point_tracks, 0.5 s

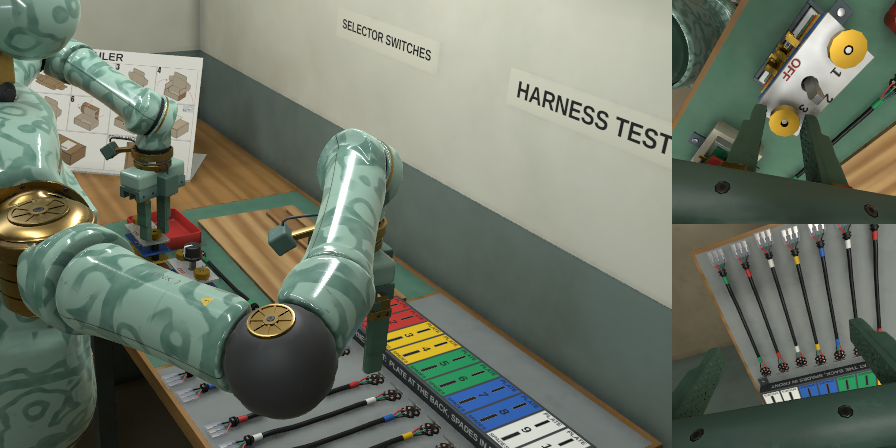R 12 131 997, -7 91 42, -48 -39 78, 110. L -319 10 1486, -6 91 41, 55 -31 78, 31. Base. Camera 764, 6 -91 -41
0: (352.7, 243.0, 0.947)
1: (373.8, 363.1, 0.946)
2: (319.4, 308.2, 1.048)
10: (151.7, 164.4, 1.438)
11: (163.7, 224.0, 1.506)
12: (142.9, 233.2, 1.466)
base: (0.000, 0.000, 0.000)

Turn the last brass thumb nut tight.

0: (352.8, 243.0, 0.947)
1: (373.9, 363.0, 0.946)
2: (319.5, 308.2, 1.048)
10: (151.8, 165.0, 1.436)
11: (150.0, 223.1, 1.507)
12: (157.2, 234.9, 1.465)
